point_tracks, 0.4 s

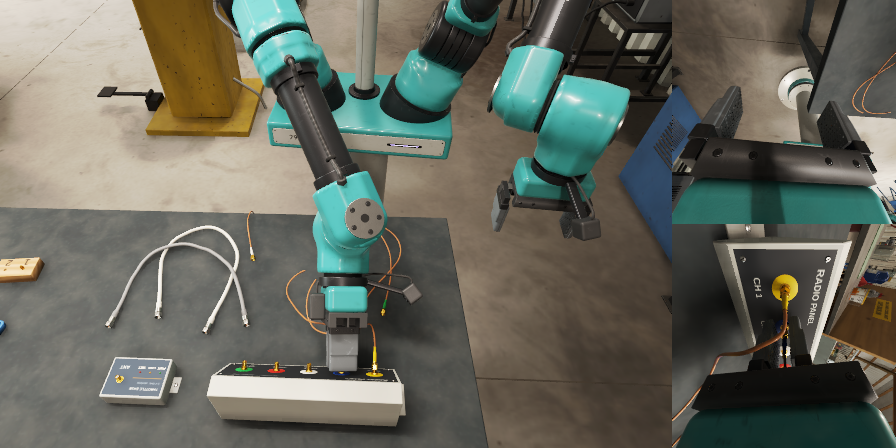R 8 192 593, -2 99 -12, 15 -11 -98, 15. L 305 -5 654, 1 67 74, -99 -10 10, 94. Camera 633, -1 -67 -74
0: (342.0, 273.4, 0.608)
1: (338.6, 356.7, 0.611)
2: (342.8, 361.8, 0.576)
10: (560.9, 159.4, 0.565)
11: (493.4, 216.6, 0.660)
12: (569.7, 223.7, 0.648)

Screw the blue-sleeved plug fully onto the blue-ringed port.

0: (342.4, 273.5, 0.609)
1: (338.5, 357.8, 0.603)
2: (343.3, 360.5, 0.584)
